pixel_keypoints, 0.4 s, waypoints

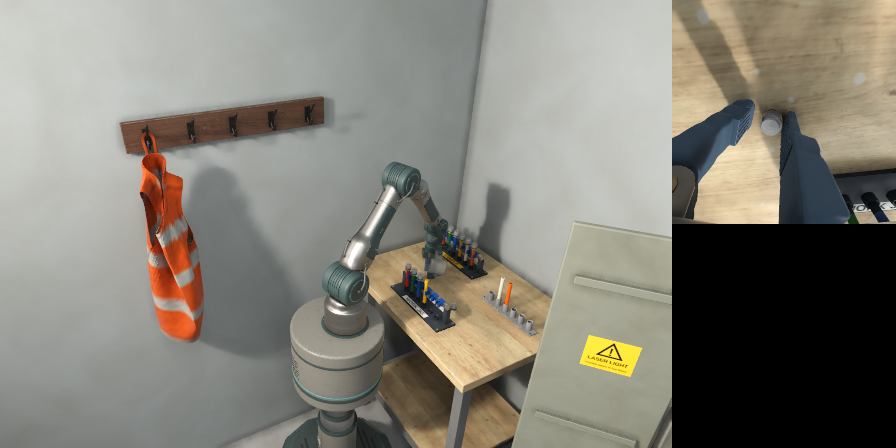R 409 223 2071, 1 87 49, 4 49 -87, 38. Base. Camera 1218, 0 -87 -49

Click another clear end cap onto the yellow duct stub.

R595540500592572493593577508 B499501500
